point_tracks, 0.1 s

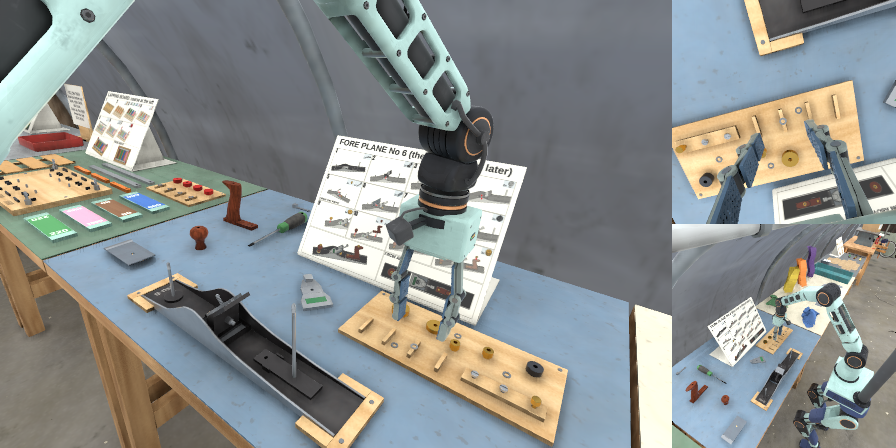R 133 142 559, -5 91 41, -80 -28 53, 62. Base. Camera 423, 4 -91 -41
0: (434.1, 245.8, 0.510)
1: (447.0, 326.0, 0.537)
2: (397.7, 304.1, 0.580)
base: (0.000, 0.000, 0.000)

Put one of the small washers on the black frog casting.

0: (431.0, 253.6, 0.513)
1: (432.0, 327.1, 0.551)
2: (407.0, 315.8, 0.573)
